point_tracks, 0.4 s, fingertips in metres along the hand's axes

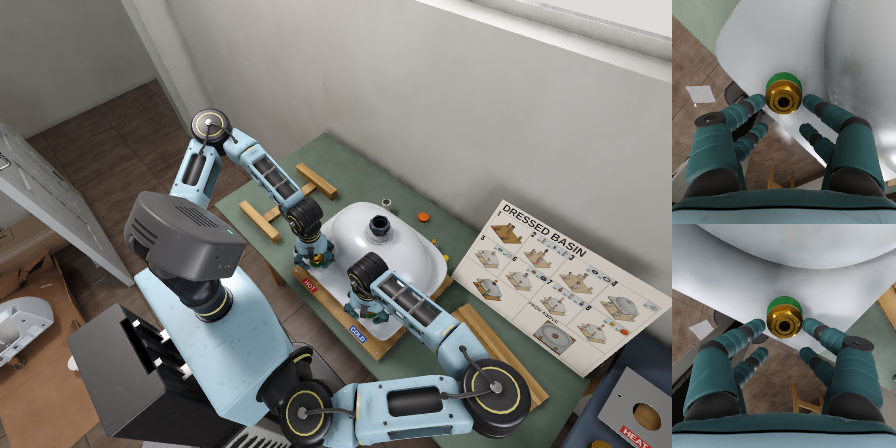R 83 230 882, 7 58 81, 96 18 -21, 37, tips 18 -27 131, 19 27 131, -19 26 131, -19 -27 131. L -59 106 986, 7 58 81, 100 -8 -3, 38, tips 19 27 131, 19 -27 131, -19 -27 131, -19 26 131. Base. Camera 1013, -7 -58 -81
0: (367.0, 291.6, 0.784)
1: (356.2, 308.0, 0.888)
2: (377.5, 313.1, 0.876)
3 thumb: (0.018, -0.027, 0.131)
4 index: (0.019, 0.027, 0.131)
5 middle: (-0.019, 0.026, 0.131)
6 ring: (-0.019, -0.027, 0.131)
10: (309.5, 236.8, 0.888)
11: (324.6, 258.5, 0.985)
12: (305.0, 259.9, 0.987)
13 thumb: (0.019, 0.027, 0.131)
14 index: (0.019, -0.027, 0.131)
15 middle: (-0.019, -0.027, 0.131)
16 ring: (-0.019, 0.026, 0.131)
base: (0.000, 0.000, 0.000)

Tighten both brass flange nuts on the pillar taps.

0: (375.0, 289.3, 0.787)
1: (366.6, 316.5, 0.873)
2: (380.5, 300.9, 0.895)
3 thumb: (0.018, -0.026, 0.131)
4 index: (0.019, 0.026, 0.131)
10: (315.4, 233.1, 0.894)
11: (324.5, 248.1, 1.005)
12: (315.8, 263.7, 0.976)
13 thumb: (0.018, 0.028, 0.131)
14 index: (0.019, -0.027, 0.132)
15 middle: (-0.019, -0.026, 0.131)
